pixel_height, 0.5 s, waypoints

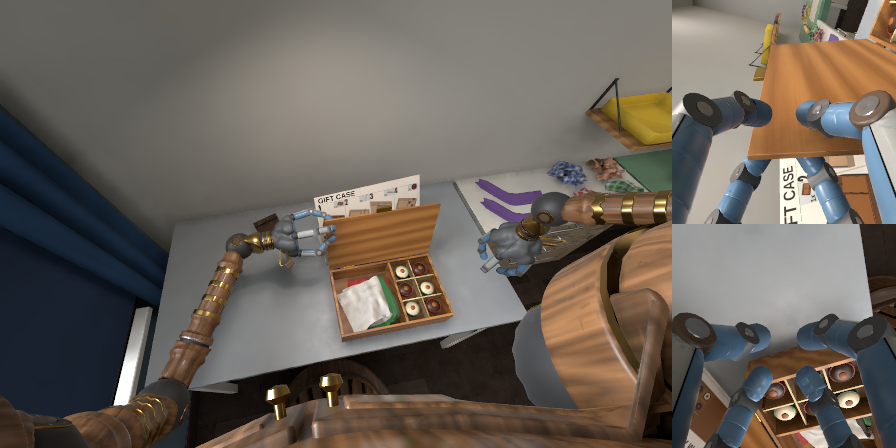R 507 778 376, 0 100 0, -81 0 -58, 39, tips 0 -29 178, 29 0 179, 0 29 179, -29 0 179. L -22 714 465, 97 1 24, 19 56 -81, 36, tips 0 28 179, 28 0 179, 0 -28 179, -27 0 179. Base. Camera 1006, 0 83 56, 100 0 0

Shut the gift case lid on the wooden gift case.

R492261227500500500499t500500500i501499500m500500500r499500500 L330234297516508502500i500500500m500500500r500500500 B500500500
